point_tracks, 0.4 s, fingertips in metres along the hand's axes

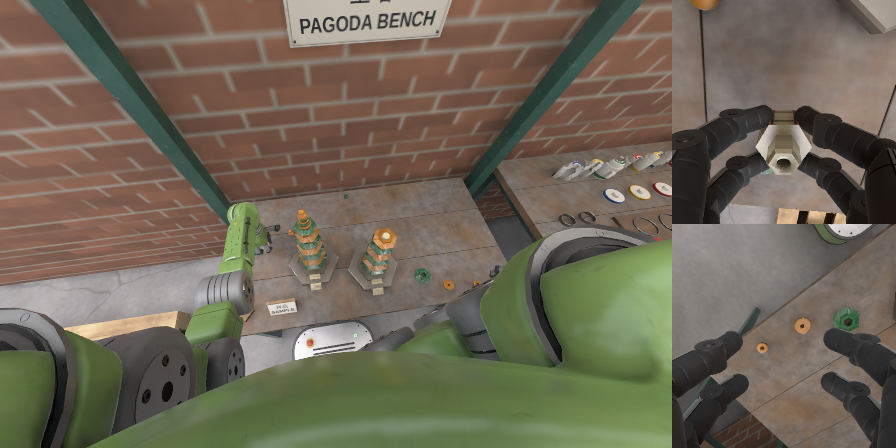R 477 182 622, 0 49 87, -89 -40 22, 57, tips 18 -37 146, 18 36 147, -18 36 146, -18 -36 147. L -298 92 946, 1 48 88, 23 85 -47, 14, tips 19 14 146, 18 -15 146, -18 -15 146, -18 15 146. Base. Camera 950, 0 -49 -87
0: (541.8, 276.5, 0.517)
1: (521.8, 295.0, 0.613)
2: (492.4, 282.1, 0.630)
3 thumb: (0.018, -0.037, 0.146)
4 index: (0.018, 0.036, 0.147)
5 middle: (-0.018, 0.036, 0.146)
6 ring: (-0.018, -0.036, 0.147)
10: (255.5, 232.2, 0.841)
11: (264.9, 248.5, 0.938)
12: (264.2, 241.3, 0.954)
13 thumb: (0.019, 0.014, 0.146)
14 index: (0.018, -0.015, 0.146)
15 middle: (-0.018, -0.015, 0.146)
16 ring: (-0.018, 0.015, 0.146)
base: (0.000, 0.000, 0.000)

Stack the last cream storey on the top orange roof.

0: (541.9, 276.4, 0.517)
1: (521.9, 295.0, 0.613)
2: (492.4, 282.0, 0.630)
5 middle: (-0.018, 0.037, 0.147)
6 ring: (-0.018, -0.037, 0.147)
10: (253.9, 209.1, 0.759)
11: (263.5, 228.2, 0.859)
12: (264.4, 223.6, 0.869)
13 thumb: (0.019, -0.001, 0.139)
14 index: (0.018, 0.008, 0.135)
15 middle: (-0.018, 0.007, 0.136)
16 ring: (-0.018, -0.007, 0.136)
